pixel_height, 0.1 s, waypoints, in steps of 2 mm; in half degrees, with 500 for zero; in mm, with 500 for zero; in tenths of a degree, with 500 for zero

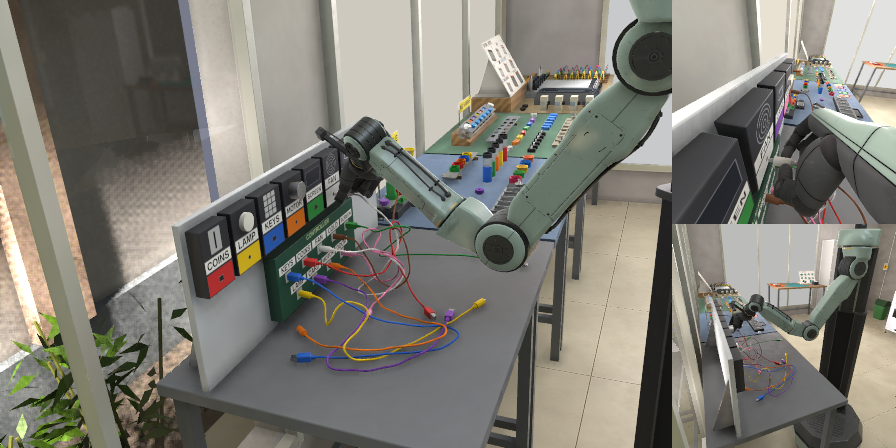R -19 493 1420, -45 85 27, 51 0 86, 0, tips 20 42 127, 25 67 130, 8 54 75, -14 51 67. Base. Camera 1550, -3 36 93, 100 8 0

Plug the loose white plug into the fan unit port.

R341198528500500500500t505518491i503480487m500500500r500500500 B500500500
